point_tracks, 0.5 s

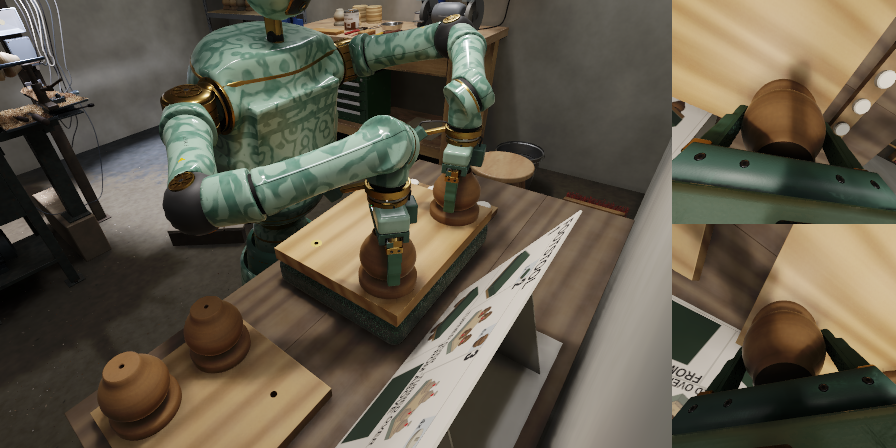R 89 57 670, 8 81 59, -7 -58 81, 97. L 253 -65 824, 6 81 58, 43 -55 72, 97. Base. Camera 568, -7 -81 -58
0: (386.5, 197.7, 0.600)
1: (393.2, 279.8, 0.623)
2: (380.8, 235.7, 0.718)
10: (461.1, 140.0, 0.754)
11: (459.3, 179.8, 0.866)
12: (447.6, 206.8, 0.782)
base: (0.000, 0.000, 0.000)

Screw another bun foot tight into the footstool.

0: (386.8, 197.6, 0.600)
1: (393.7, 282.7, 0.617)
2: (381.0, 233.5, 0.722)
10: (461.5, 139.6, 0.754)
11: (461.0, 178.2, 0.870)
12: (446.6, 208.0, 0.778)
